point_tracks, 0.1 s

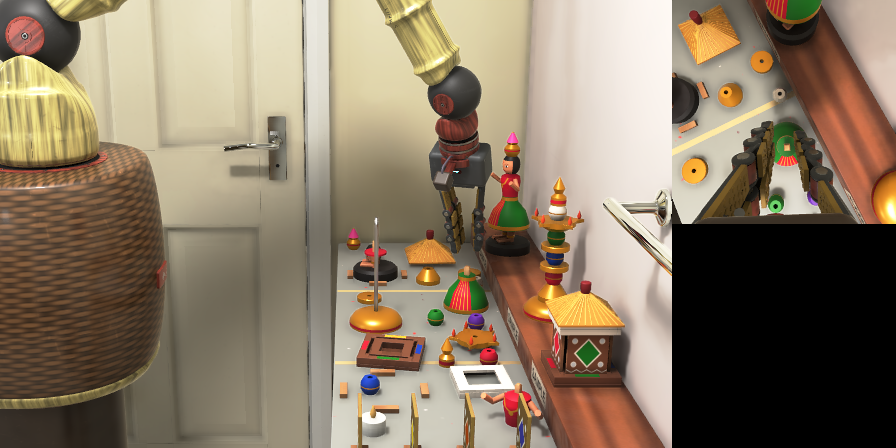R 225 24 1593, 15 82 56, 91 11 -40, 23. Camera 591, -1 -96 -28
0: (461.2, 177.7, 1.526)
1: (454.5, 235.5, 1.601)
2: (478.7, 238.3, 1.584)

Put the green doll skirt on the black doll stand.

0: (461.7, 188.6, 1.526)
1: (454.6, 246.4, 1.600)
2: (478.8, 249.3, 1.583)
